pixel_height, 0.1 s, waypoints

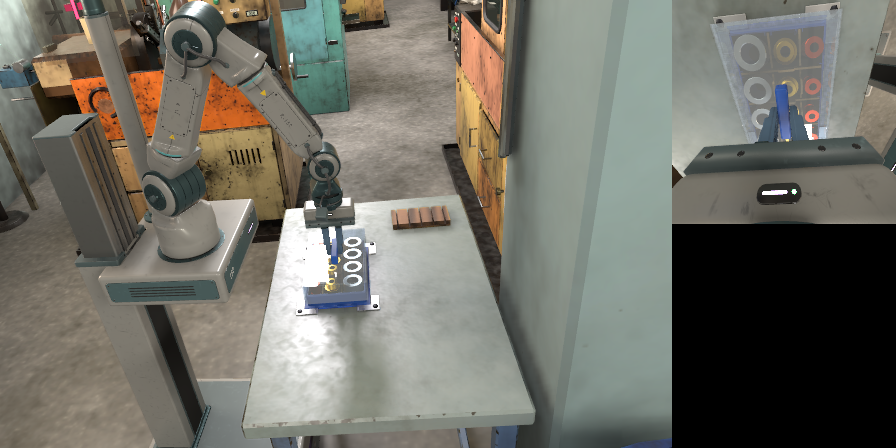R -84 711 1059, 0 100 0, -100 0 3, 15. Base. Camera 796, -6 52 85, 99 11 0

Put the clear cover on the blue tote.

R334250077500499500494 B500500500
